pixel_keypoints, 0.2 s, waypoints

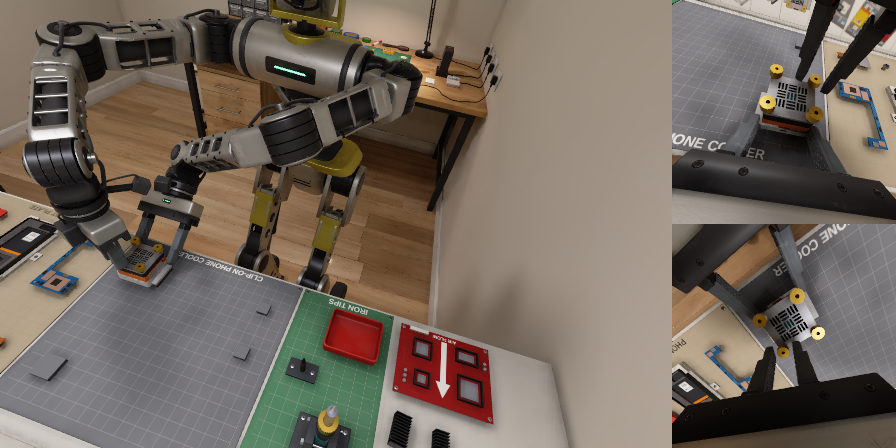R -406 61 585, -12 70 70, 81 48 -34, 25. L -372 58 656, -29 95 -12, -96 -27 10, 66. Base. Camera 571, 13 -70 -70

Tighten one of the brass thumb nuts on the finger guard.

R252476500273545489287551512 L340459500305534498335547500 B500500501
